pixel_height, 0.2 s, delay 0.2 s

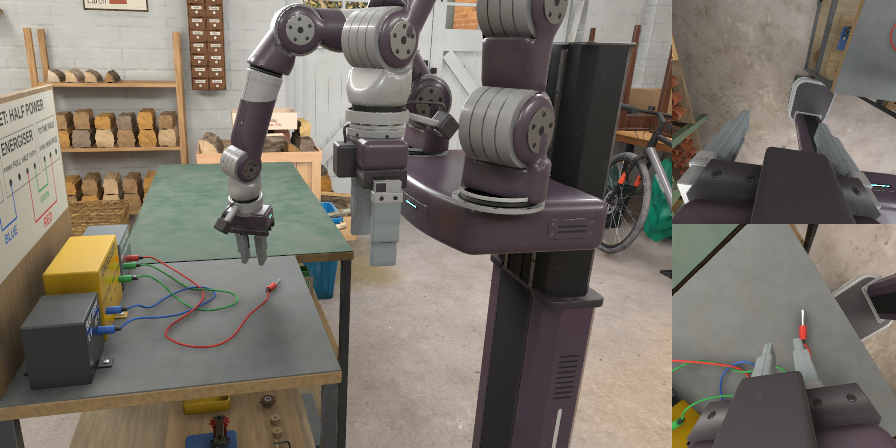R -170 437 1103, 5 97 25, 97 0 -23, 28. L 47 215 607, 0 100 0, -17 0 99, 94. Base. Camera 517, 1 31 95, 100 -2 0

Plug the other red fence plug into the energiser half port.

R266266060509516497500 L371238303500500500500 B500500500
